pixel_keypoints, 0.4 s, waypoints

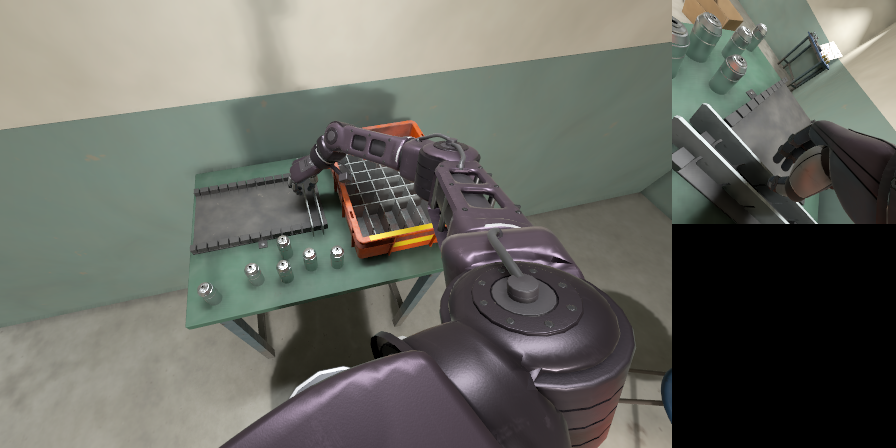R -87 -97 762, -5 38 92, -97 19 -13, 14, tips 12 26 105, 20 53 106, 5 52 105, -9 34 55, -18 33 50. Base. Head -33 56. Camera 659, 0 -56 -83

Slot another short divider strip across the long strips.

R466420533476453529461457528t500499500i500501500m500500500r500500500l500500500 B500500500 E501500
